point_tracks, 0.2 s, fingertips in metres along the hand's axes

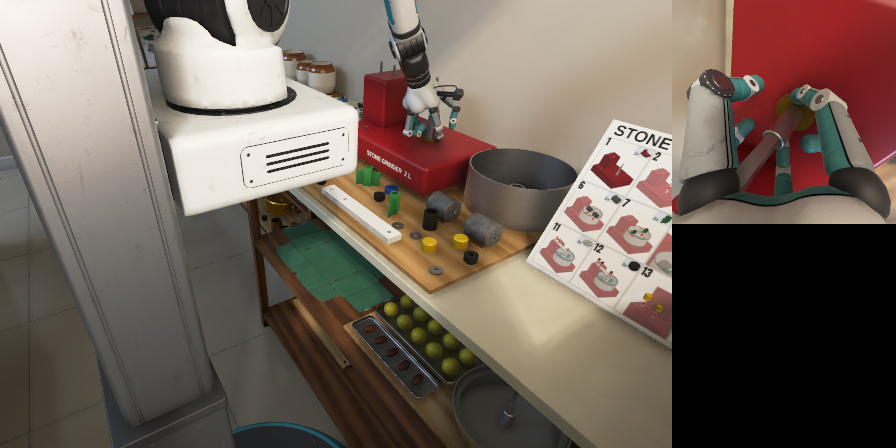R 258 -250 1131, 38 64 67, -93 24 29, 53, tips 0 -49 147, 26 -9 151, 16 22 108, -17 21 150, -47 -15 147. Base. Camera 1347, 0 -85 -53
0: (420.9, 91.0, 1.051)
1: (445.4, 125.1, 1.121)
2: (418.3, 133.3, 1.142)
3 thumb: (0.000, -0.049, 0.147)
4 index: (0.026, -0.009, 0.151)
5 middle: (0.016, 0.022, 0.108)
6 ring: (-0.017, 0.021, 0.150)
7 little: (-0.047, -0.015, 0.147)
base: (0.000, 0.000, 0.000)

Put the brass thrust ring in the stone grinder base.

0: (420.8, 92.6, 1.052)
1: (442.3, 127.5, 1.124)
2: (420.8, 134.0, 1.141)
4 index: (0.016, -0.004, 0.146)
5 middle: (0.015, 0.021, 0.109)
6 ring: (-0.009, 0.013, 0.145)
7 little: (-0.047, -0.016, 0.147)
